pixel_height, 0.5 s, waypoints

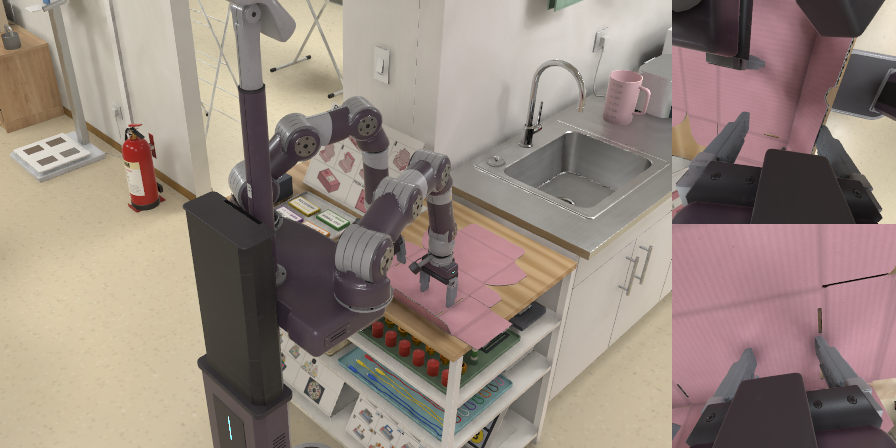R 272 1378 1654, 0 100 0, 68 0 -73, 85. L 135 1317 1696, 16 99 5, -72 15 -67, 94. Base. Camera 1393, -1 57 82, 100 1 0

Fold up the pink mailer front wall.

R436295011499499500500 L396261081498498511500 B500500500
